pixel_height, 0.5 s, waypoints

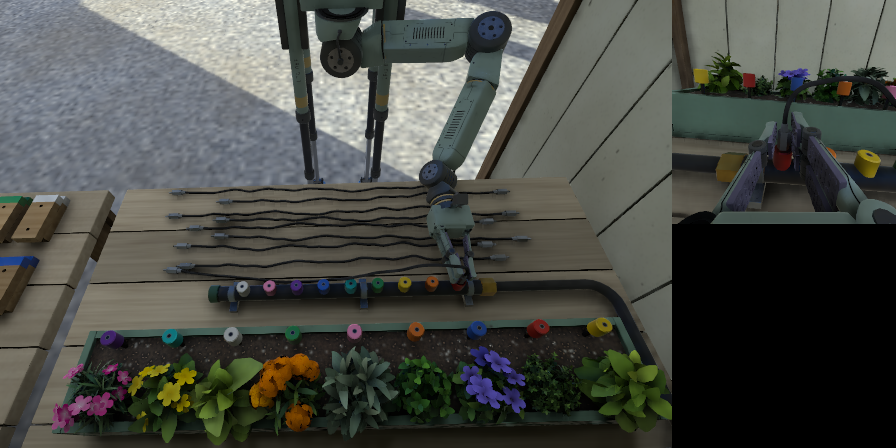R 240 629 303, 4 0 -100, -100 -8 -4, 18. Base. Camera 716, -2 83 55, 100 2 0

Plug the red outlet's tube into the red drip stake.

R460262093500497504506 B500500500
